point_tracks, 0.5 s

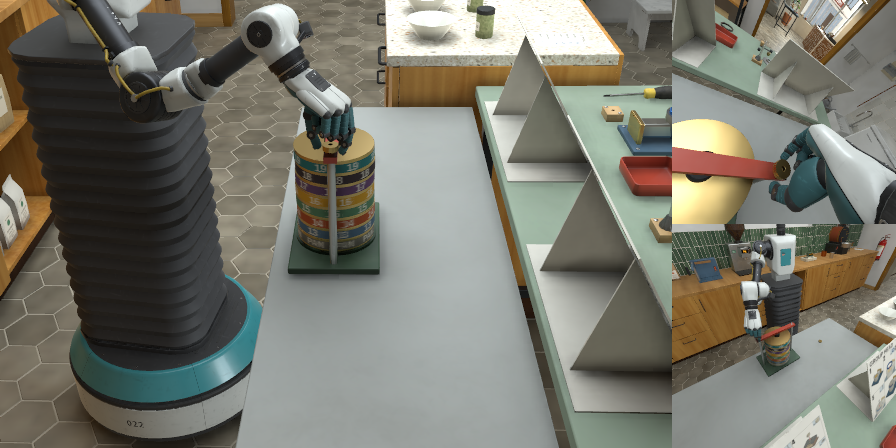R -11 -139 1355, 1 85 52, 90 22 -37, 20, tips 15 22 124, 15 71 126, 7 44 70, -10 40 61, -21 39 55. Base. Camera 878, -2 -84 -54
0: (327.6, 78.6, 1.292)
1: (318.5, 141.7, 1.363)
2: (339.2, 145.8, 1.348)
3: (0.015, 0.022, 0.124)
4: (0.015, 0.071, 0.126)
5: (0.007, 0.044, 0.070)
6: (-0.010, 0.040, 0.061)
7: (-0.021, 0.039, 0.055)
base: (0.000, 0.000, 0.000)

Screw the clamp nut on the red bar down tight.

0: (326.1, 78.8, 1.290)
1: (320.3, 146.7, 1.345)
2: (336.5, 140.9, 1.363)
3: (0.015, 0.026, 0.124)
4: (0.015, 0.064, 0.125)
5: (0.007, 0.044, 0.073)
6: (-0.010, 0.040, 0.065)
7: (-0.021, 0.039, 0.059)
